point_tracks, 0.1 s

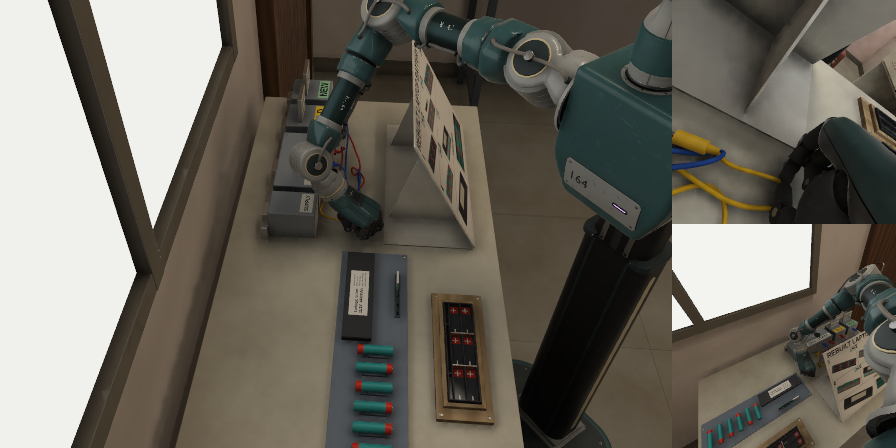R 54 23 1398, 0 70 71, 97 18 -17, 0, tips 17 39 107, 19 52 108, 6 45 63, -10 43 56, -22 42 51. Base. Camera 1012, 1 -70 -71
0: (362.1, 192.5, 1.312)
1: (355.7, 232.8, 1.399)
2: (364.8, 234.5, 1.396)
3: (0.017, 0.039, 0.107)
4: (0.019, 0.052, 0.108)
5: (0.006, 0.045, 0.063)
6: (-0.010, 0.043, 0.056)
7: (-0.022, 0.042, 0.051)
base: (0.000, 0.000, 0.000)

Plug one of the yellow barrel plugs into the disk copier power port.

0: (361.3, 190.6, 1.317)
1: (355.2, 230.5, 1.405)
2: (364.1, 232.6, 1.401)
3: (0.018, 0.047, 0.103)
4: (0.020, 0.044, 0.103)
5: (0.006, 0.044, 0.063)
6: (-0.011, 0.043, 0.055)
7: (-0.021, 0.042, 0.051)
